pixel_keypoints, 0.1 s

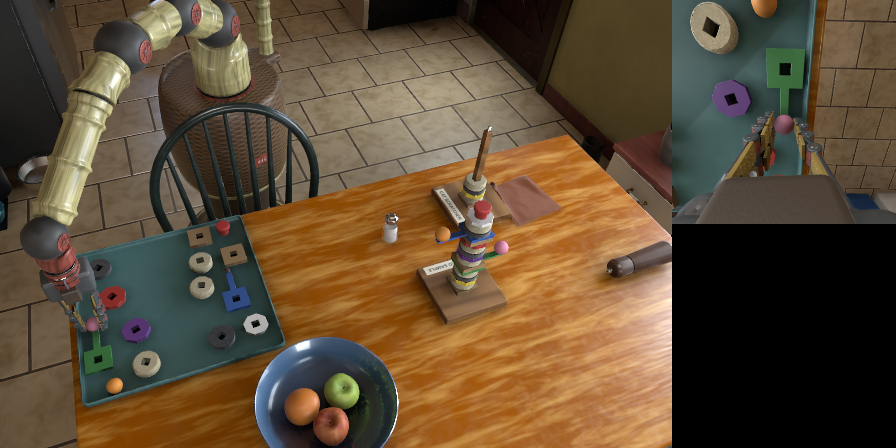R -540 213 1282, 0 67 74, -91 30 -28, 30. Base. Camera 1130, 1 -68 -73

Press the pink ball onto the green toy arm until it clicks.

R238594500261640497251645503
